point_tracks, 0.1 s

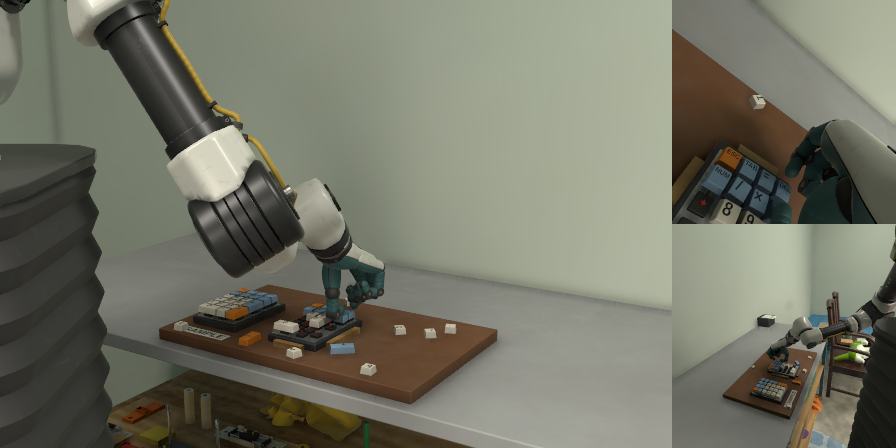R 19 141 1356, 4 96 27, 56 -25 79, 14, tips 16 27 104, 17 68 108, 6 43 74, -10 41 66, -21 39 60. Base. Camera 485, -1 -97 -22
0: (344.5, 239.8, 1.323)
1: (341.0, 317.5, 1.343)
2: (352.9, 310.3, 1.370)
3: (0.016, 0.027, 0.104)
4: (0.017, 0.068, 0.108)
5: (0.006, 0.043, 0.074)
6: (-0.010, 0.041, 0.066)
7: (-0.021, 0.039, 0.060)
base: (0.000, 0.000, 0.000)

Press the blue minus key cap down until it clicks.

0: (345.5, 243.1, 1.324)
1: (342.0, 320.7, 1.343)
2: (354.1, 313.4, 1.371)
3: (0.018, 0.026, 0.108)
6: (-0.010, 0.041, 0.065)
